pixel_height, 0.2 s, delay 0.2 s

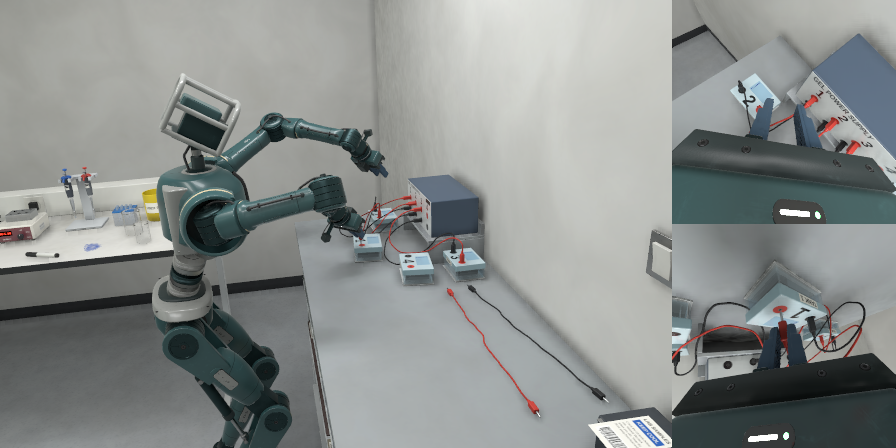R 34 665 1709, 42 71 56, -79 -1 61, 11. L 129 517 1926, 49 71 50, 72 -1 -70, 30. Base. Camera 765, -2 34 94, 100 6 0

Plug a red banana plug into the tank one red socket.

R359234094500500500489 L380172247 B500500500
